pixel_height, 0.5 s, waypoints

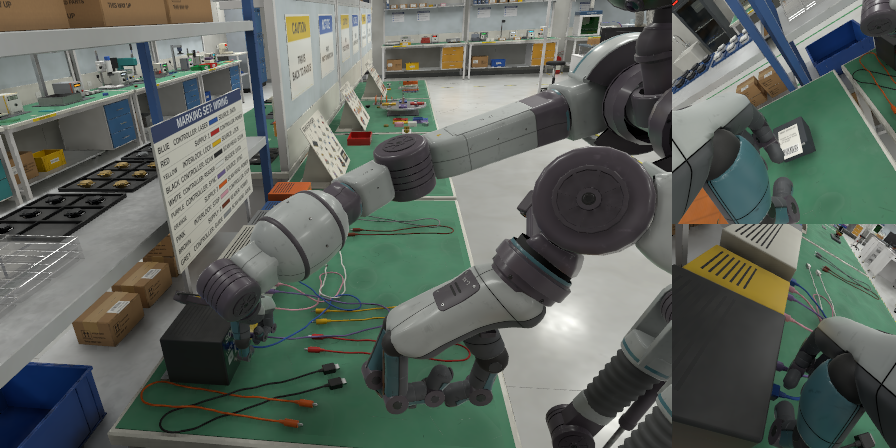R -202 631 802, -7 100 2, 30 1 95, 7, tips 24 38 134, 26 77 135, 9 54 92. L 78 366 361, -1 100 0, 100 1 4, 10, tips 24 -37 133, 26 -80 135, 9 -54 93. Base. Camera 675, -2 40 92, 100 5 0

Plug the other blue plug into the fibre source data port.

R255345051500500500506t500499499i499508501m500500501 L430406309500500500499t500500500i500500500m500500500 B500500500
